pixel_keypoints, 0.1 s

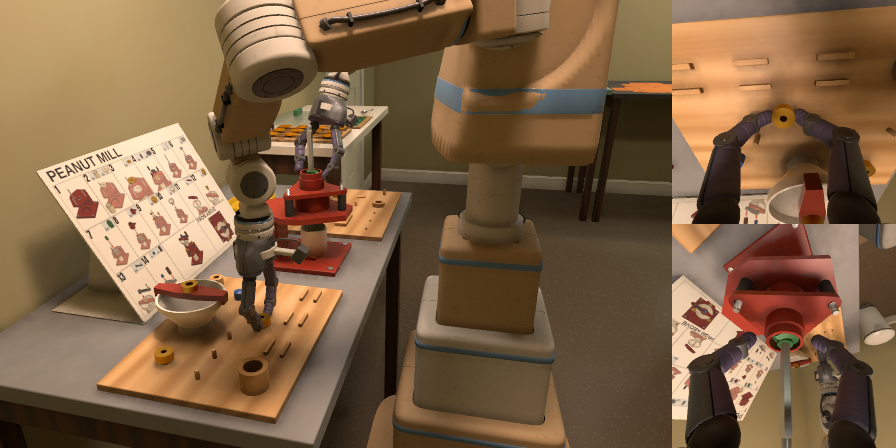R -47 -112 1038, -27 96 5, 71 23 -67, 65, tips 0 -41 146, 0 40 146. L -121 152 835, 2 93 37, -29 36 -89, 20, tips 0 18 145, 0 -19 146. Base. Camera 478, -2 -93 -37

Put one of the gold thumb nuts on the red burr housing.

R494316499466398497491407501t500500500i500500500 L420538500423643508429631492t500488496i500519492 B500500500
